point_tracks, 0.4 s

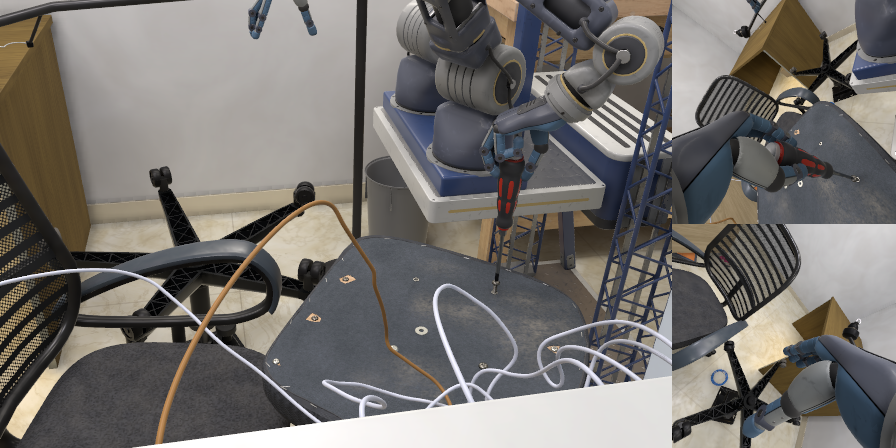R -91 -337 1220, 0 86 51, -98 9 -15, 81, tips 13 -10 103, 18 89 104, 3 90 105, -11 90 102. L 239 -74 953, -5 85 52, 93 23 -29, 21, tips 13 -21 104, 20 -53 105, 6 -55 105, -8 -36 47. Camera 1289, 1 -86 -51
0: (280.5, -41.8, 1.159)
1: (311.4, 29.0, 1.228)
2: (254.2, 31.6, 1.213)
3: (0.013, -0.010, 0.103)
4: (0.018, 0.089, 0.104)
5: (0.003, 0.090, 0.105)
6: (-0.011, 0.090, 0.102)
10: (526.7, 85.1, 0.890)
11: (524.8, 172.1, 0.947)
12: (494.9, 165.8, 0.958)
13: (0.013, -0.021, 0.104)
14: (0.020, -0.053, 0.105)
15: (0.006, -0.055, 0.105)
16: (-0.008, -0.036, 0.047)

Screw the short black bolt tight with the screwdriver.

0: (280.7, -41.7, 1.159)
1: (311.4, 29.2, 1.228)
2: (254.3, 31.7, 1.213)
10: (527.0, 87.3, 0.888)
11: (516.0, 174.4, 0.943)
12: (507.7, 165.6, 0.964)
13: (0.013, -0.043, 0.097)
14: (0.019, -0.049, 0.104)
15: (0.005, -0.039, 0.098)
